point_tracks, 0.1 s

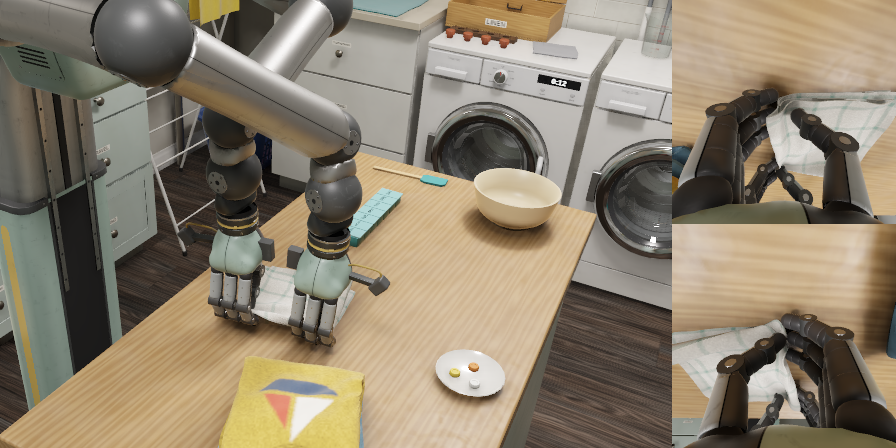R -26 160 1095, -10 86 51, -35 45 -82, 0, tips 0 -7 143, 23 6 145, 0 11 147, -23 6 145. L -141 128 1128, 0 85 52, 35 -49 80, 15, tips 0 17 145, 23 -15 147, 0 -15 146, -23 -16 146. Base. Camera 708, 6 -86 -50
0: (324.9, 263.2, 1.034)
1: (319.9, 325.7, 1.103)
2: (315.0, 333.3, 1.087)
3: (0.000, -0.007, 0.143)
4: (0.023, 0.006, 0.145)
5: (0.000, 0.011, 0.147)
6: (-0.023, 0.006, 0.145)
10: (238.5, 240.4, 1.066)
11: (248.5, 299.3, 1.142)
12: (238.5, 312.2, 1.114)
13: (0.000, 0.017, 0.145)
14: (0.023, -0.015, 0.147)
15: (0.000, -0.015, 0.146)
16: (-0.023, -0.016, 0.146)
base: (0.000, 0.000, 0.000)

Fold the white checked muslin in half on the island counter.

0: (324.9, 263.4, 1.034)
1: (319.9, 325.9, 1.103)
2: (315.0, 333.5, 1.087)
3: (0.000, -0.002, 0.141)
5: (0.000, 0.005, 0.145)
6: (-0.023, 0.007, 0.145)
10: (238.5, 239.6, 1.066)
11: (250.1, 296.9, 1.145)
12: (238.8, 311.8, 1.114)
13: (0.000, 0.019, 0.145)
14: (0.023, -0.017, 0.147)
15: (0.000, -0.016, 0.146)
16: (-0.023, -0.017, 0.146)
